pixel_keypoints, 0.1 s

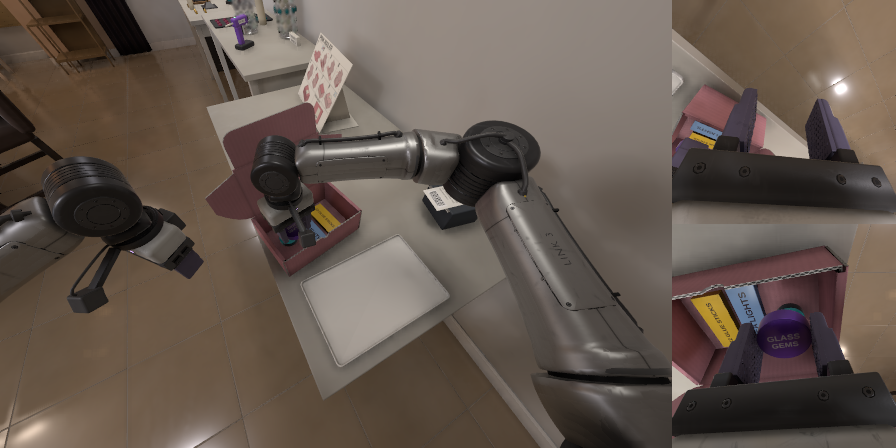R -96 8 503, 0 58 82, -78 51 -36, 48. L -286 67 407, 0 58 82, -93 -29 21, 50. Base. Head -22 55. Camera 533, 0 -58 -82

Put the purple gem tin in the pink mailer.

R450467570469506553448527560 L293497500 B500500500
